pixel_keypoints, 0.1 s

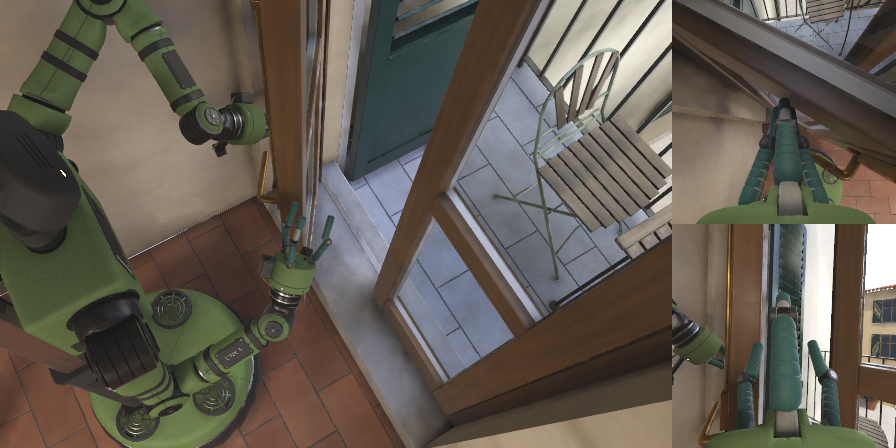R -50 -15 1187, 29 -91 -31, 66 42 -62, 71. L -118 -215 1381, 59 -12 80, 72 54 -44, 3. Camera 2384, 4 -36 -93

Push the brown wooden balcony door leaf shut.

R456562523461464522498496537 L434351503477360499468349502
